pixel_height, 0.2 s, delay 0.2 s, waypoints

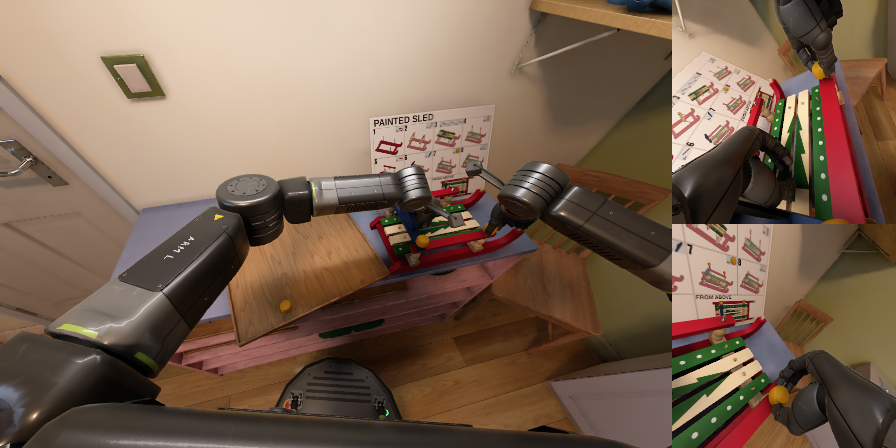R 393 446 350, 0 100 0, 80 0 60, 20, tips 13 29 124, 24 65 125, 7 63 125, -10 43 56, -22 42 51. L 237 501 400, 0 100 0, -74 0 -68, 16, tips 15 -31 124, 23 -62 125, 7 -62 125, -10 -40 66, -21 -39 60. Base. Head 3 49. Camera 580, 0 77 63, 100 0 0

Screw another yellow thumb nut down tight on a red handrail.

R491226134500485500503t500498500i500501500m500501500r500500500l501499502 L415229061500502500513t502510502i501500500m499498500r500500499l500500499 B500499500
